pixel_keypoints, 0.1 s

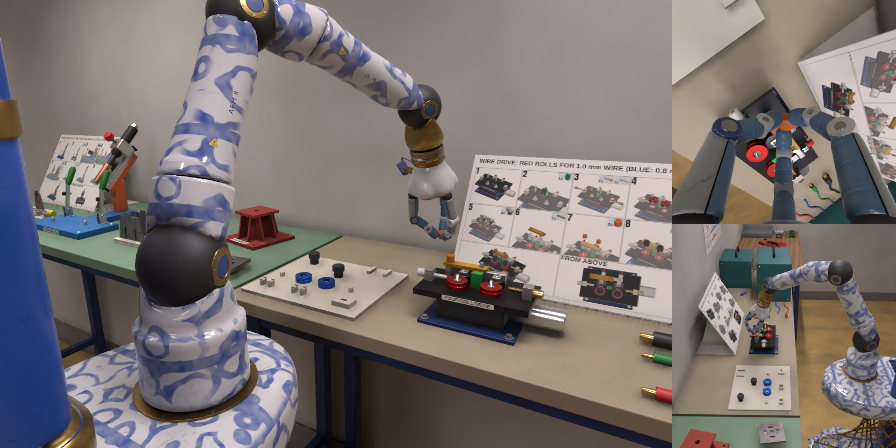R 204 14 912, 25 85 46, 97 -20 -14, 10, tips 0 -11 145, 13 7 146, -12 7 146. Base. Camera 389, -2 -97 -26

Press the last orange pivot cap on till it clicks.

R627427477623519460634517463t500511494i484492490m516491490
